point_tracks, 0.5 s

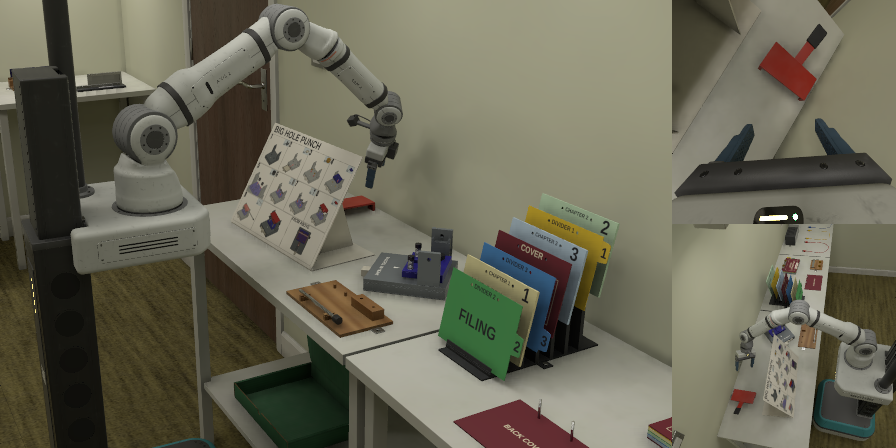R 107 -140 2433, -11 68 73, 35 -66 67, 88. Base. Camera 850, 0 -94 -34
0: (380.9, 138.3, 2.346)
1: (368.0, 183.8, 2.397)
2: (380.7, 159.2, 2.469)
base: (0.000, 0.000, 0.000)

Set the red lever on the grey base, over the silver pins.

0: (361.6, 130.2, 2.414)
1: (356.3, 178.3, 2.442)
2: (355.0, 157.0, 2.528)
